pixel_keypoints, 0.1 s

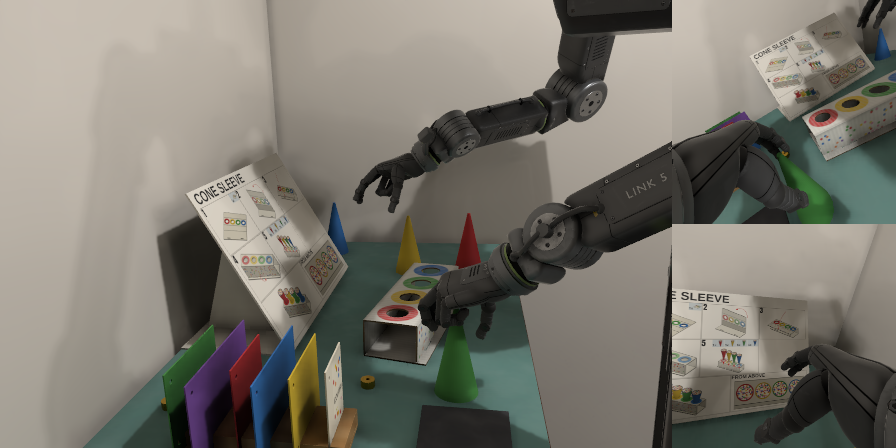R 77 -43 1143, -43 90 -12, -72 -25 65, 72, tips 13 -3 105, 20 82 106, 5 82 105, -8 33 56, -18 33 50. L 161 135 784, -3 83 55, 95 20 -24, 50, tips 13 -7 105, 20 -70 105, 5 -68 105, -8 -34 56, -18 -33 50. Base. Camera 440, -5 -96 -26

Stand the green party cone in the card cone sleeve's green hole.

R563385500t500500500i500500500m500500500r500500499l501500500 L632560506643674506595657504t500505499i500501500m500501500r500500500l500500500 B500500500
